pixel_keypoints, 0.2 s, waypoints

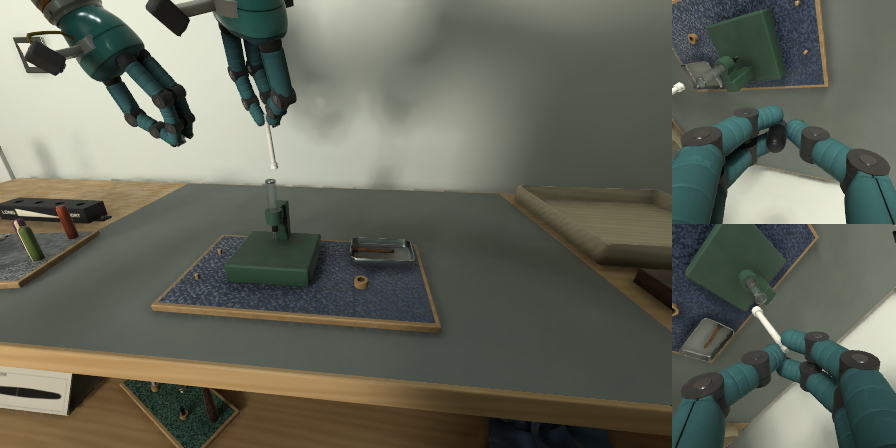R -82 -138 355, -1 58 81, -64 -62 45, 0, tips 0 -7 145, 12 6 147, -12 1 144. L -227 -127 404, 43 74 52, -86 15 49, 2, tips 0 9 145, 12 -9 146, -12 -10 147. Base. Head 8 25. Camera 1058, 0 -91 -42

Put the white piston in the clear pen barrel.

R404156507433338507425327506t500512494i500485493m500496498 L265226498333366497341361503t500495498i500504499m500505498 B500500500 E502497
